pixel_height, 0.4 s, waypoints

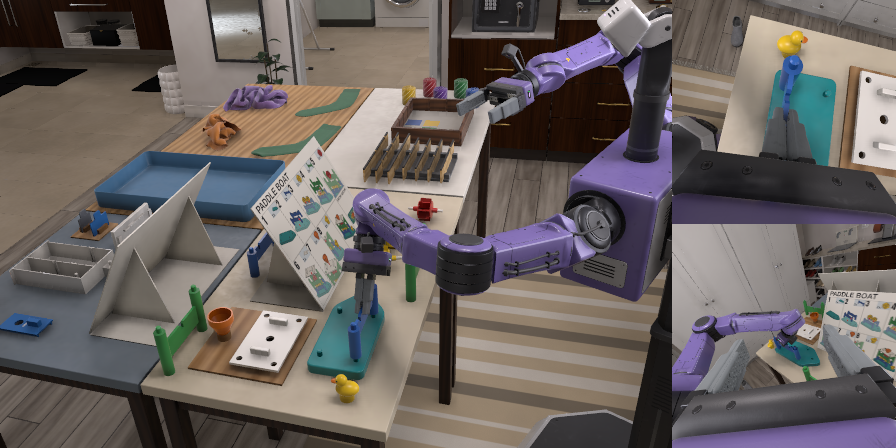R 275 538 1394, -83 20 -52, -50 12 86, 94. L -5 857 1131, -16 82 -55, -96 0 28, 5. Base. Camera 963, -4 50 87, 100 7 0

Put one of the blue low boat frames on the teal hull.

R477111426 L362311096500500500495
